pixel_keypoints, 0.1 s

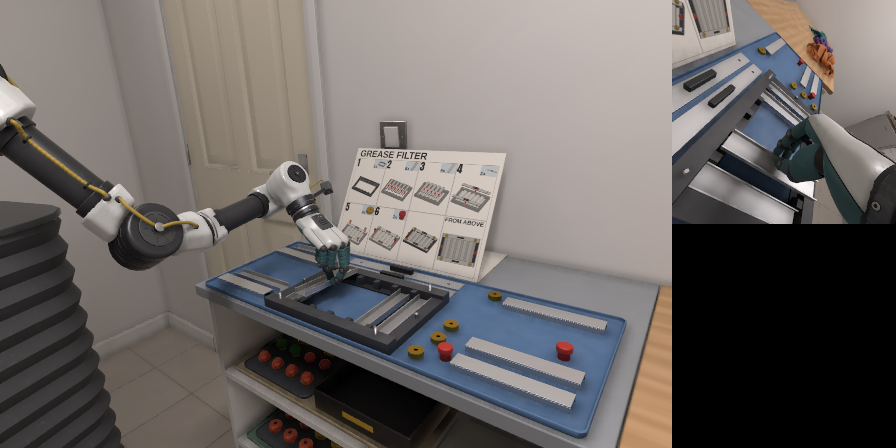R -5 111 904, 3 96 26, 76 14 -63, 0, tips 15 40 124, 24 53 125, 6 53 125, -10 42 56, -22 42 51. Base. Camera 1284, -7 -95 -30

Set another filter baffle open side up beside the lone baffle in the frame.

R495495500493575500500578500t501511496i498495498m499495498r500500500l501499501 B500500500
